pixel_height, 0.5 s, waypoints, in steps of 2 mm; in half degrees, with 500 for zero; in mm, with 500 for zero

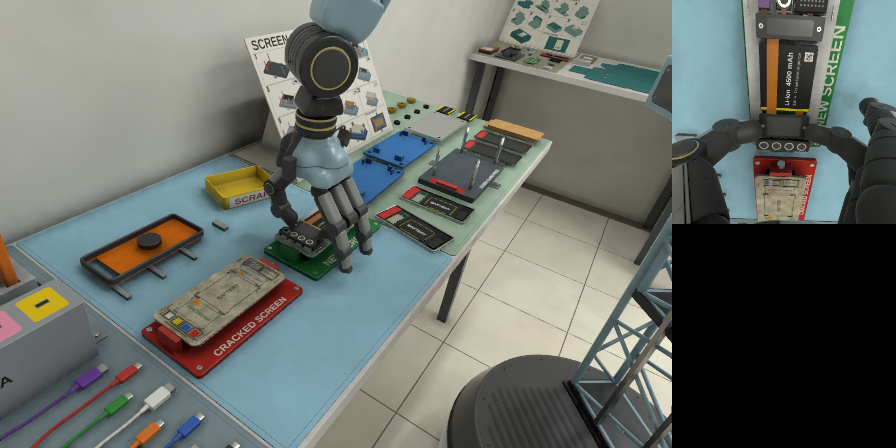R -6 440 628, 0 100 0, 82 0 -57, 48, tips 0 -37 160, 30 97 175, 0 35 161, -30 97 175. Camera 1285, 5 56 83, 100 -10 0

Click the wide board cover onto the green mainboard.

R307227423500500500504t500499502i500516490m500502504r500515491
